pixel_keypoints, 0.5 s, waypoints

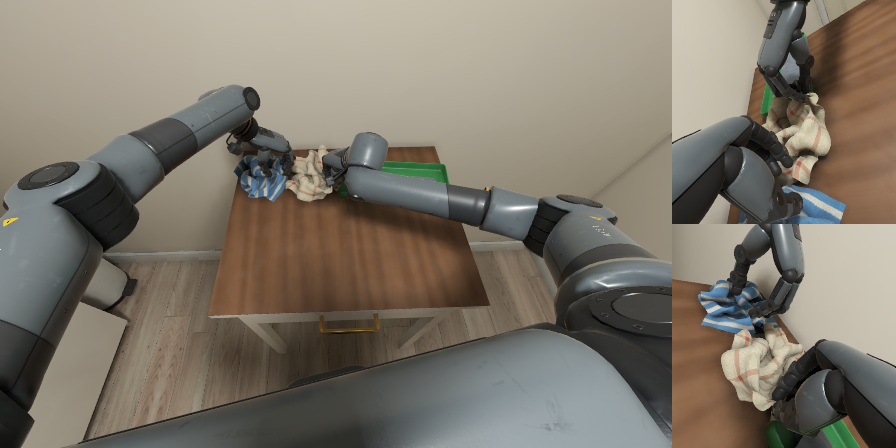R -5 -114 761, -2 52 85, -49 -75 44, 0, tips 17 41 122, 24 56 124, 6 56 124, -13 52 121. L -164 -150 760, -9 59 80, -91 28 -31, 30, tips 17 -23 124, 26 -70 125, 6 -70 125, -15 -70 121. Base. Head -13 56. Camera 1438, 0 -55 -83

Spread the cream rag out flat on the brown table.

R507404462507455467503448467t501511496i499492497m500497499r500501500 L437364500t500500500i500500500m500500500r500500500 B500500500
